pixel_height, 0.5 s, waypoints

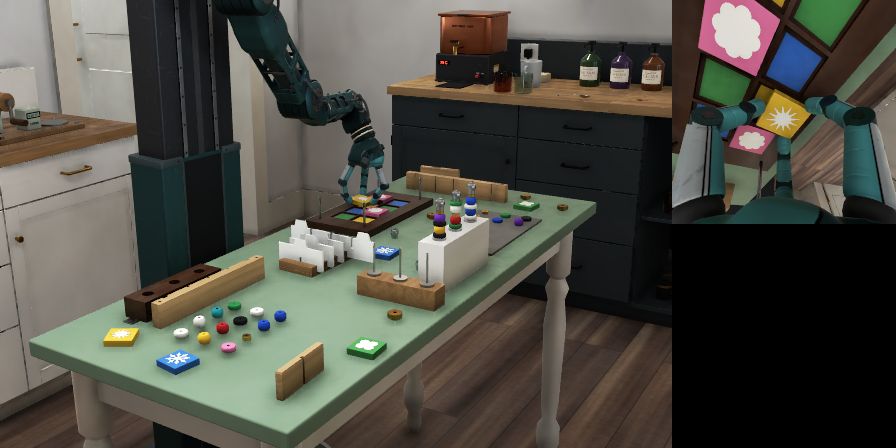R 57 608 2148, -10 99 6, -82 -11 55, 54, tips 0 -33 151, 32 18 152, -31 18 152. Base. Camera 644, -1 30 95, 100 2 0

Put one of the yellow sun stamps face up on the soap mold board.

R361197033500500500486t500503499i491497498m509498498 B500500500
